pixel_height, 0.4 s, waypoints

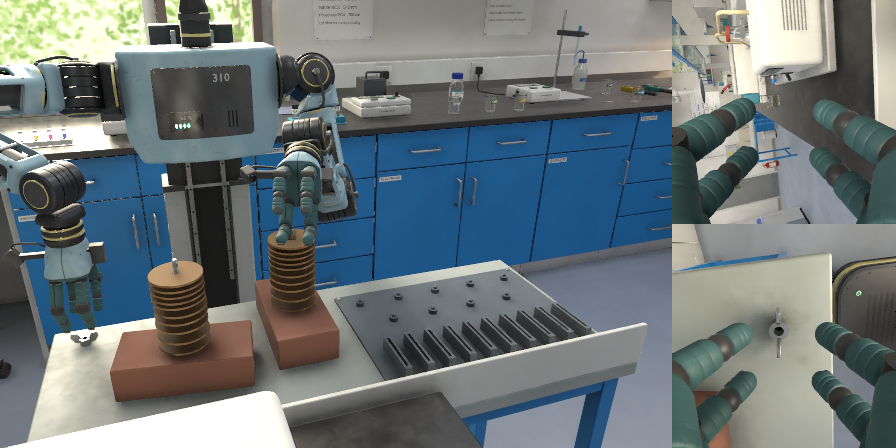R -419 484 756, 1 100 0, -21 0 98, 39, tips 19 -27 131, 19 27 131, -19 27 131, -19 -27 131. L -58 283 667, -3 28 -96, 1 96 28, 35, tips 18 26 131, 19 -26 131, -19 -26 131, -19 26 131. Base. Camera 534, 0 39 92, 100 0 0

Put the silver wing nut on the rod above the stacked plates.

R081322034500500500488t500507500i500494500m500494500r500506500 L293221252500500500501i500500500m500500500r500500500 B500500500
